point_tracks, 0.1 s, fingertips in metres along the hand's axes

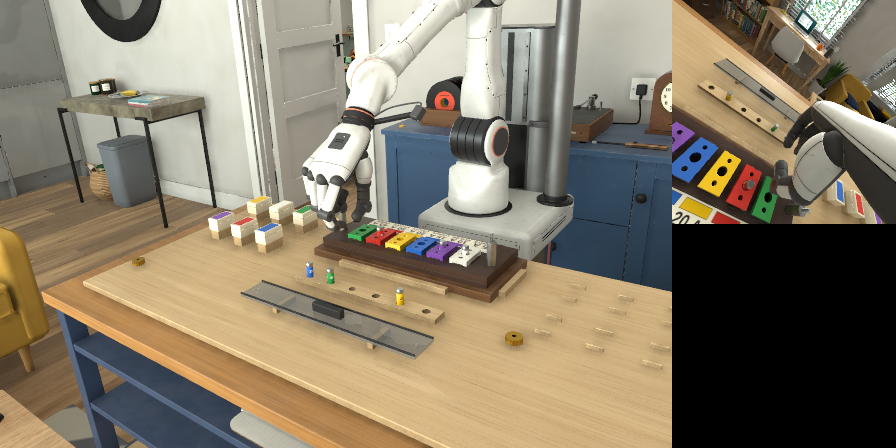R 24 5 1124, 8 92 38, -62 35 -71, 13, tips 24 42 155, 25 91 156, 9 61 105, -14 57 94, -31 55 84. Base. Camera 1358, -7 -93 -37
0: (343.0, 166.5, 1.077)
1: (352.7, 222.8, 1.135)
2: (342.3, 228.9, 1.112)
3 thumb: (0.024, 0.042, 0.155)
4 index: (0.025, 0.091, 0.156)
5 middle: (0.009, 0.061, 0.105)
6 ring: (-0.014, 0.057, 0.094)
7 little: (-0.031, 0.055, 0.084)
base: (0.000, 0.000, 0.000)

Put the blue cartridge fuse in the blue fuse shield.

0: (321.2, 179.9, 1.058)
1: (331.7, 236.8, 1.115)
2: (320.7, 243.1, 1.092)
7 little: (-0.030, 0.055, 0.084)
